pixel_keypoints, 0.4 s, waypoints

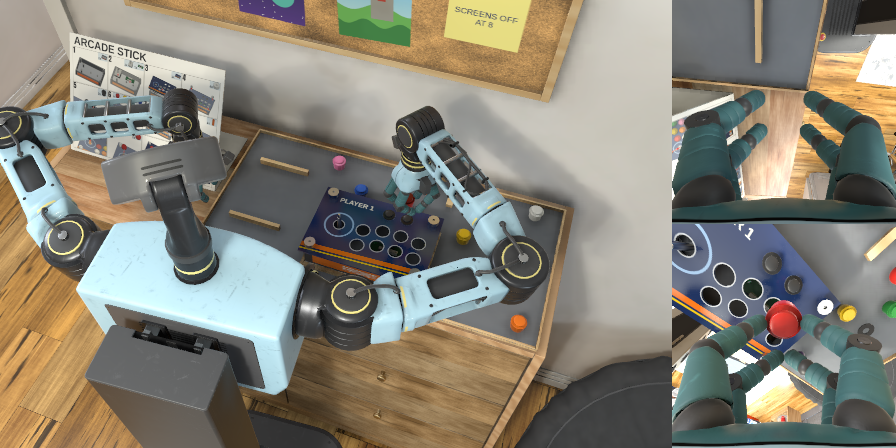R 157 -42 1329, 2 59 81, 92 -33 21, 28, tips 19 -22 131, 19 22 131, -19 8 127, -19 -8 127. L -292 -81 1389, 1 59 80, -26 78 -57, 34, tips 18 25 131, 19 -25 131, -19 -25 131, -19 25 131. Base. Camera 1227, -1 -59 -81

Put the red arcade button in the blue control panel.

R537412501529475500542463502t500509498i500485495m500500500r500500500 L355386500361457500370429500i500500500m500500500r500500500 B500500500
